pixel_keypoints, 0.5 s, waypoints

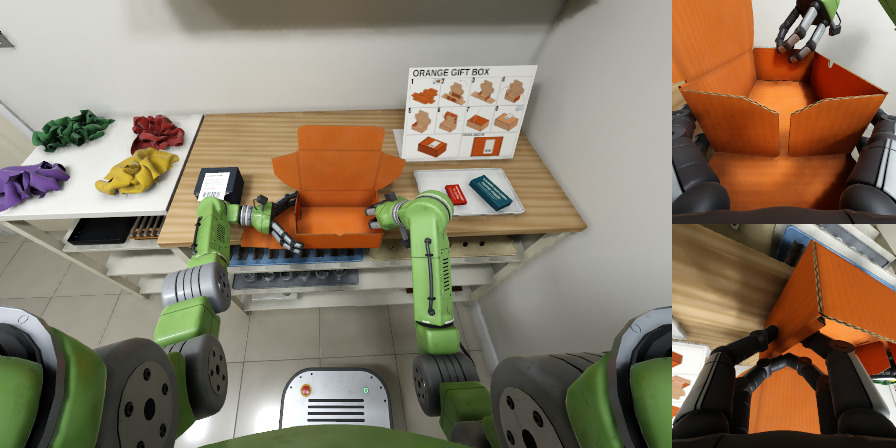R 117 -32 760, -26 -5 96, -89 40 -22, 5, tips 19 -12 146, 18 9 144, -18 5 146, -18 -3 142. L -94 -8 791, 98 10 19, 2 83 -56, 126, tips 18 93 134, 18 -94 134, -18 -93 134, -18 92 134. Base. Head 0 56. Camera 1570, 0 -56 -83

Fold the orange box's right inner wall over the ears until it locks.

R557487522540485518536489521t499522488i500473484m500469479r500523487 L427488500t500500500i500500500m500499500r500501500
